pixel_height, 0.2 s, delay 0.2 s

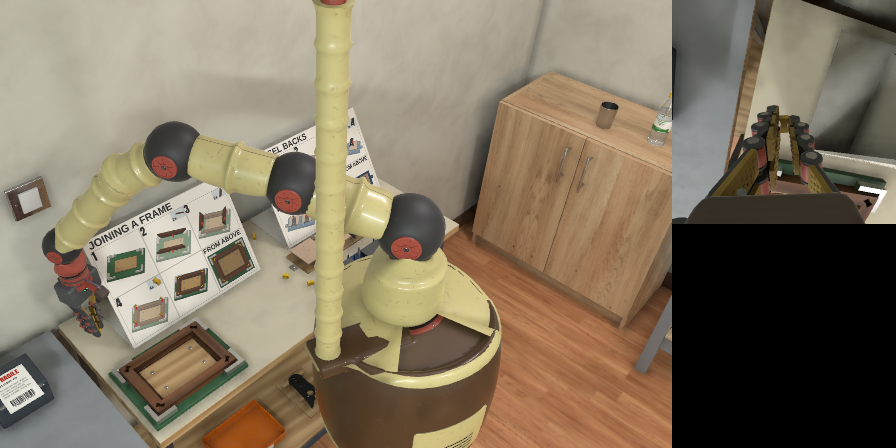R -563 1214 1060, 2 100 5, 46 -6 89, 10. Base. Camera 1299, 2 64 77, 100 -3 0

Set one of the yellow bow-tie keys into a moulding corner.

R120352090498471499490 B500500500
